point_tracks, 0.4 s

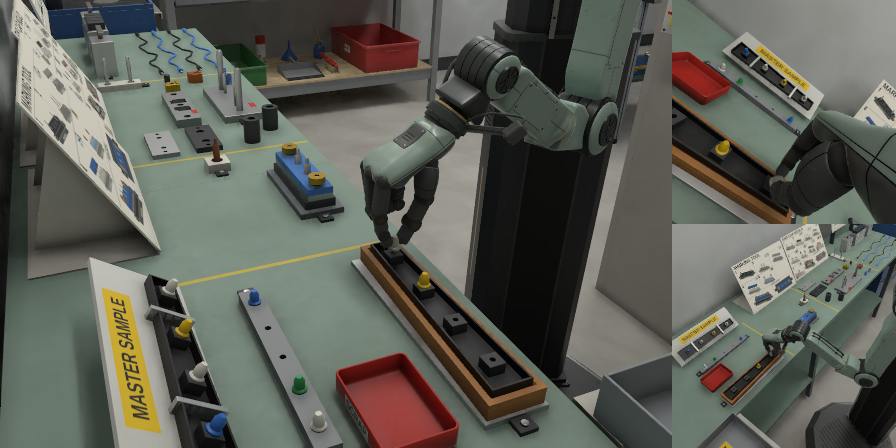R 83 15 933, -7 89 46, -92 12 -37, 0, tips 20 42 148, 22 68 150, 9 54 76, -13 51 67. Base. Camera 1416, 0 -88 -48
0: (403.4, 154.9, 0.878)
1: (399.3, 232.8, 0.937)
2: (386.9, 234.5, 0.929)
3: (0.020, 0.042, 0.148)
4: (0.022, 0.068, 0.150)
5: (0.009, 0.054, 0.076)
6: (-0.013, 0.051, 0.067)
base: (0.000, 0.000, 0.000)

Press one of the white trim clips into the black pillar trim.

0: (403.1, 162.5, 0.883)
1: (399.0, 239.4, 0.942)
2: (386.3, 241.2, 0.934)
3: (0.021, 0.055, 0.144)
4: (0.024, 0.055, 0.145)
5: (0.008, 0.054, 0.076)
